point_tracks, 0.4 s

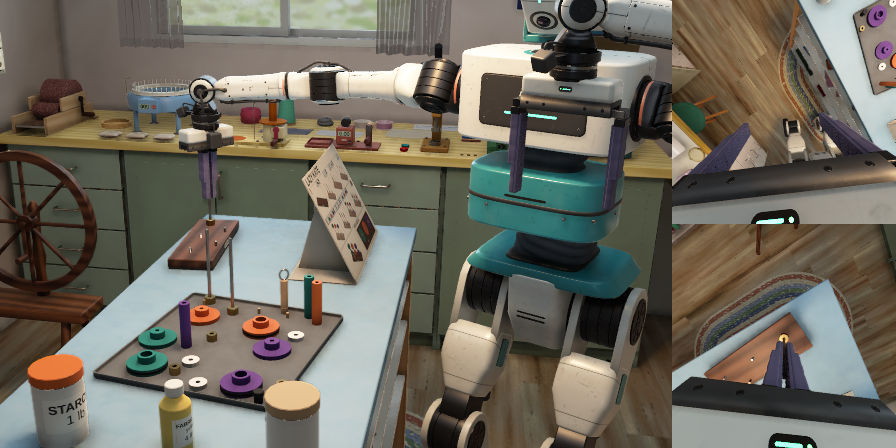R -317 -77 1953, -1 95 32, 75 -21 63, 6. L 327 -47 1138, -1 95 32, -81 -19 55, 128. Base. Camera 1419, 1 -95 -32
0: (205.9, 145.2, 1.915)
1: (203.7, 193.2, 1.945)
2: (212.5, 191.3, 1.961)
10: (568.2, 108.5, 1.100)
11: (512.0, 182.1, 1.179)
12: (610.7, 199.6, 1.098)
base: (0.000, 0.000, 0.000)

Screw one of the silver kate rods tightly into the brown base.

0: (206.1, 144.8, 1.913)
1: (204.3, 191.8, 1.953)
2: (212.0, 192.2, 1.950)
10: (568.4, 108.7, 1.100)
11: (512.2, 182.2, 1.179)
12: (610.9, 199.8, 1.097)
